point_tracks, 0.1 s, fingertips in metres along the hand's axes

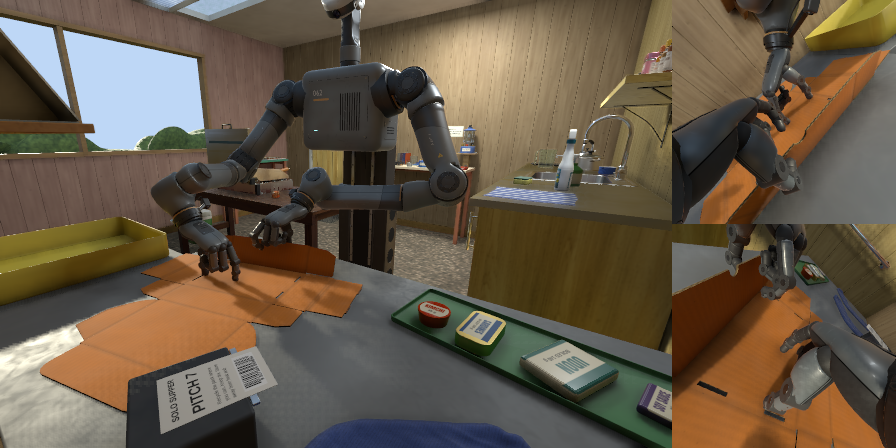R -287 121 746, -1 96 26, 90 12 -42, 48, tips 17 3 124, 28 90 125, 6 44 75, -13 41 66. L -167 71 803, -18 98 12, 66 2 75, 28, tips 20 -16 108, 27 -76 109, 6 -44 75, -13 -40 66. Base. Camera 339, 1 -96 -27
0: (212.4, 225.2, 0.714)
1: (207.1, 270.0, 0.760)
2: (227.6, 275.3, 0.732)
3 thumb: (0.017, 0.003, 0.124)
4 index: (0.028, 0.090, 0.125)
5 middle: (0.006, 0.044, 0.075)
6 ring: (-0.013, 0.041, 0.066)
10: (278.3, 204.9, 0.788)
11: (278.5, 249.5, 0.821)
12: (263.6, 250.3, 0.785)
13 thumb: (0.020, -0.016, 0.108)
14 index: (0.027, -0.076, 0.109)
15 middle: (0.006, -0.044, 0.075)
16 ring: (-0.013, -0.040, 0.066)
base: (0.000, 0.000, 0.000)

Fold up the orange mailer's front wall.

0: (213.1, 232.4, 0.719)
1: (210.2, 277.0, 0.763)
2: (225.9, 281.3, 0.741)
3 thumb: (0.017, 0.013, 0.124)
4 index: (0.028, 0.086, 0.126)
6 ring: (-0.013, 0.041, 0.067)
10: (273.1, 207.8, 0.749)
11: (274.9, 254.1, 0.784)
12: (258.6, 255.2, 0.753)
13 thumb: (0.016, -0.017, 0.107)
15 middle: (0.006, -0.045, 0.075)
base: (0.000, 0.000, 0.001)
